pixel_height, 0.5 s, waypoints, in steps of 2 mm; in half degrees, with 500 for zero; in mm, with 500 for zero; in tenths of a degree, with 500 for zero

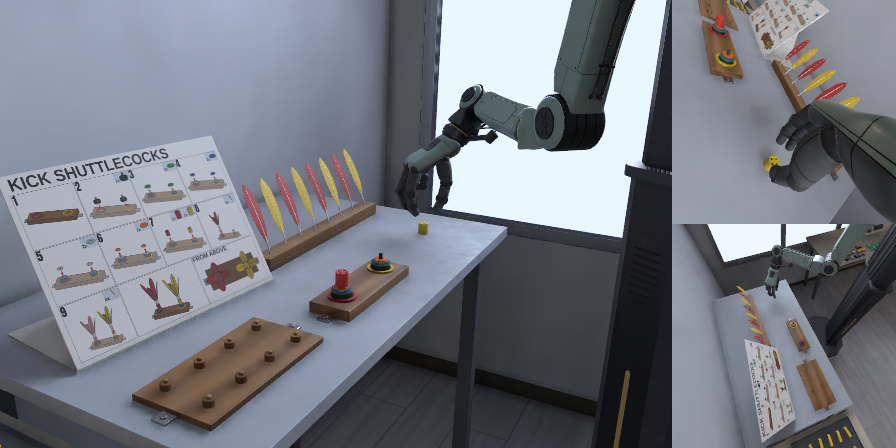R 208 439 1464, 0 100 -1, -98 -1 -22, 37, tips 19 28 148, 31 84 150, 8 84 149, -13 49 80. Base. Camera 1344, 0 31 95, 100 -1 0

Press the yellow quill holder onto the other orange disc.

R425209449501501500500t500500500m500501500r500500500 B500500500
